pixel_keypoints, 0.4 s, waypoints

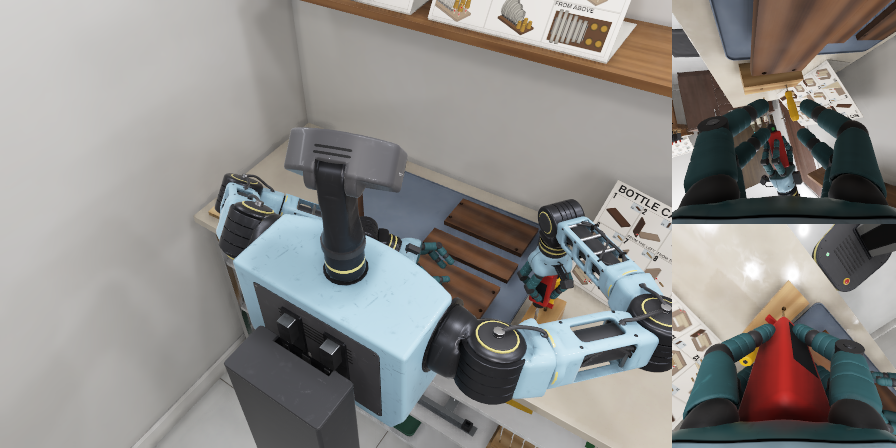R 459 145 1288, 9 71 70, -99 16 -3, 16, tips 19 -16 129, 19 16 130, -19 18 130, -19 -19 130. L 262 116 1420, 89 41 22, 29 -85 44, 31, tips 19 24 131, 19 -23 131, -19 -24 131, -19 23 131. Base. Camera 1291, -8 -70 -71

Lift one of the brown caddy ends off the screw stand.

R713542499709594499699597499t499529483i501457466m501454463r501546464 L536631513583620502581655516t500500501i500500501m500499500r500500500 B500500500
